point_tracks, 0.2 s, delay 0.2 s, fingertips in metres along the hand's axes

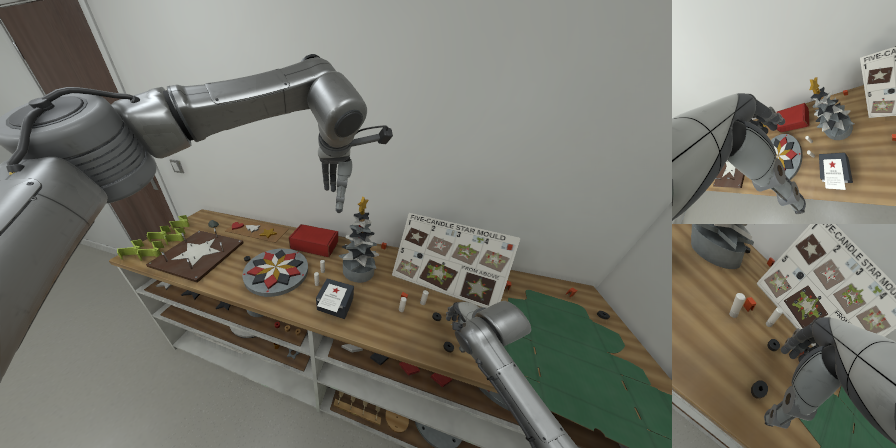R 375 336 701, 0 85 52, 17 -52 84, 85, tips 10 0 134, 25 101 135, 6 102 135, -11 102 131. L 9 -70 564, 0 85 52, 10 52 -85, 104, tips 9 10 133, 25 -112 135, 6 -113 135, -11 -113 131. Base. Head -6 31. Camera 758, 0 -85 -53
0: (466.7, 305.2, 0.638)
1: (460.0, 347.0, 0.657)
2: (450.4, 315.9, 0.746)
3 thumb: (0.010, 0.000, 0.134)
4 index: (0.025, 0.101, 0.135)
5 middle: (0.006, 0.102, 0.135)
6 ring: (-0.011, 0.102, 0.131)
10: (338.9, 146.0, 0.502)
11: (341.4, 206.4, 0.512)
12: (335.9, 185.8, 0.617)
13 thumb: (0.009, 0.010, 0.133)
14 index: (0.025, -0.112, 0.135)
15 middle: (0.006, -0.113, 0.135)
16 ring: (-0.011, -0.113, 0.131)
base: (0.000, 0.000, 0.000)
head: (-0.099, 0.550)

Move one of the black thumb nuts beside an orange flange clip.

0: (461.9, 314.7, 0.661)
1: (455.3, 354.0, 0.682)
2: (446.9, 324.3, 0.767)
3 thumb: (0.010, 0.001, 0.133)
4 index: (0.025, 0.102, 0.135)
5 middle: (0.006, 0.098, 0.135)
6 ring: (-0.011, 0.098, 0.131)
10: (338.8, 146.0, 0.502)
11: (341.5, 206.4, 0.512)
12: (335.9, 185.8, 0.617)
